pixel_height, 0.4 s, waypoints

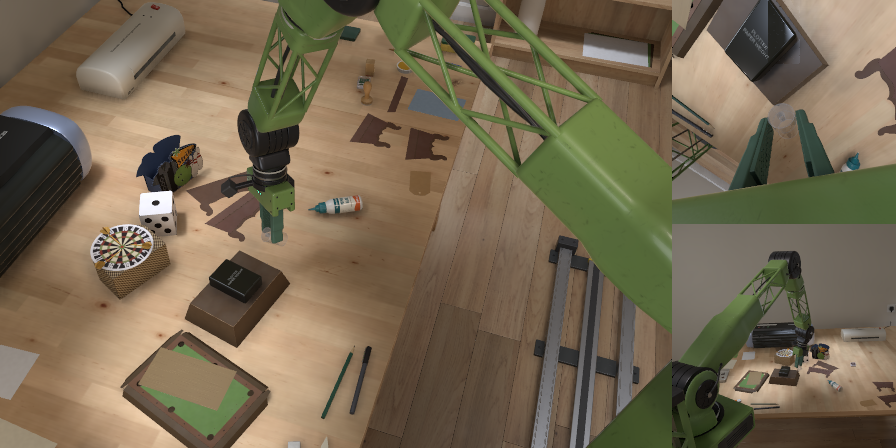R -113 1027 923, -1 98 -20, -53 16 83, 30. Camera 1146, 1 73 68, 100 -1 0

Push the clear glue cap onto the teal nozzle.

R272209090528517460470
